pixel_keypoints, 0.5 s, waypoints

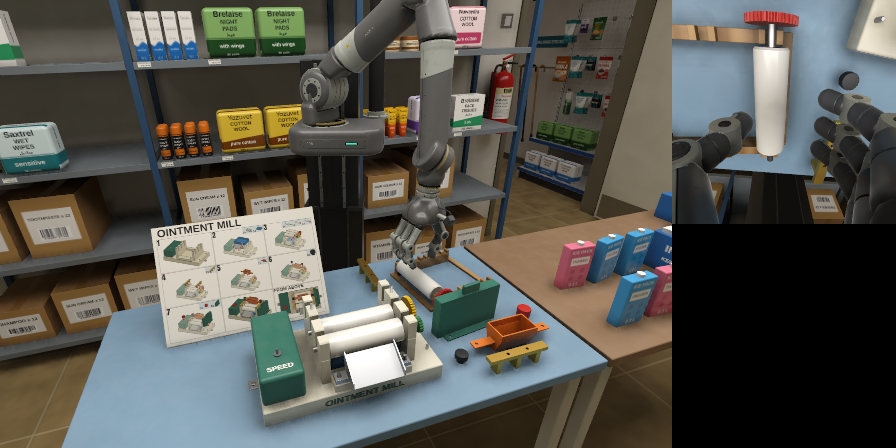R 235 85 1041, -3 92 39, -91 14 -39, 63, tips 0 -44 176, 30 42 178, 0 42 178, -30 42 178. Base. Camera 664, -3 -90 -43

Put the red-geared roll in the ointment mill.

R592489515600544517574551515t500500501i500500500m500500500r500500500
